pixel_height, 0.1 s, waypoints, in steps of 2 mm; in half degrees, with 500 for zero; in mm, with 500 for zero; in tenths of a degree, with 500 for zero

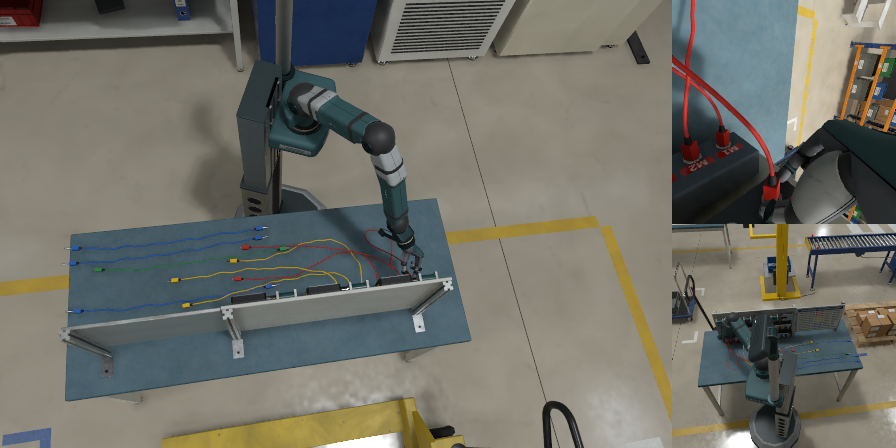R 464 1719 502, -7 58 -81, 89 40 22, 13, tips 15 27 124, 15 67 126, 7 44 68. Base. Camera 2802, 10 92 37, 99 -11 0

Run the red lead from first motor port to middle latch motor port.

R409274542500500500499t501500500i500499500m500500504 B500500500
